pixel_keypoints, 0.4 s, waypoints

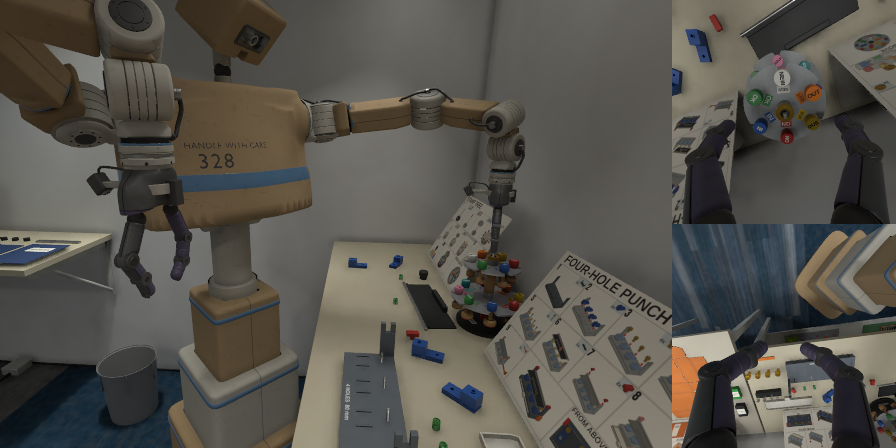R -233 72 474, -1 97 26, 23 -25 94, 38, tips 0 -27 146, 0 27 147. L 411 41 915, -1 97 25, 41 -22 89, 119, tips 0 69 147, 0 -67 147. Base. Camera 1291, 1 -97 -26

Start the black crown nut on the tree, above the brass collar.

R316445501310591497342564506t500501500i500501500 L637448556629505542636521569t500487500i500518500 B500500500
